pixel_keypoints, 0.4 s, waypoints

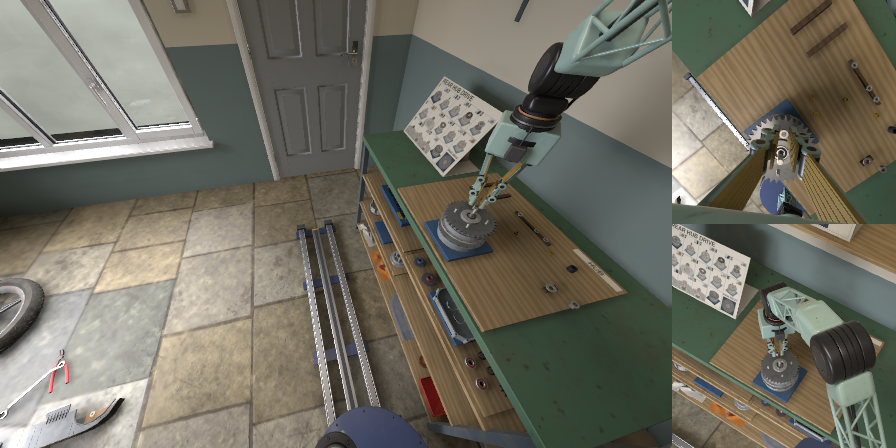R 444 -78 693, 0 64 77, 84 41 -35, 17. Camera 647, 0 -64 -77

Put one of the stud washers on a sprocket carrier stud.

R661418514635463510645468515
